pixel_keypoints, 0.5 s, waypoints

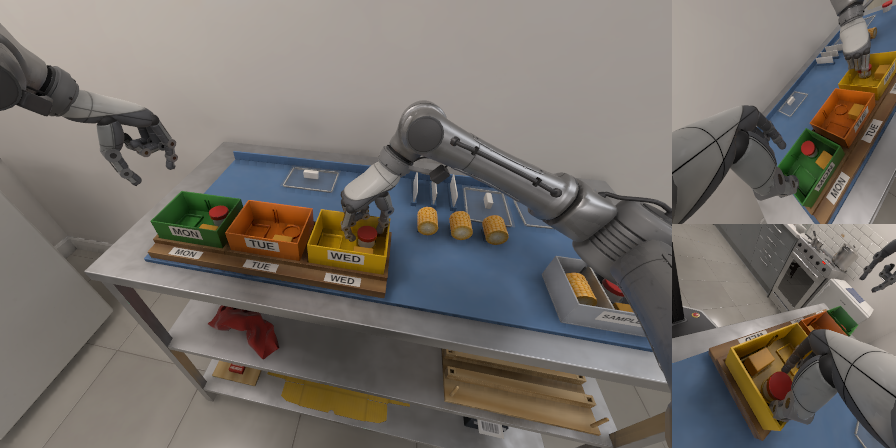R 62 18 605, 9 73 68, -97 22 -12, 29, tips 13 19 134, 16 80 135, 7 48 68, -11 46 60. L -325 -96 514, 0 74 67, -58 55 -60, 28, tips 14 -20 134, 16 -82 135, 7 -47 80, -11 -44 71. Base. Head 0 42. Camera 488, 0 -74 -67

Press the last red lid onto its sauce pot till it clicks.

R531410443545483452518492451t500498500i500499500m500500506r500499506 L283315500303428497331408503t500500500i500501500m500500499r500500500 B500500500
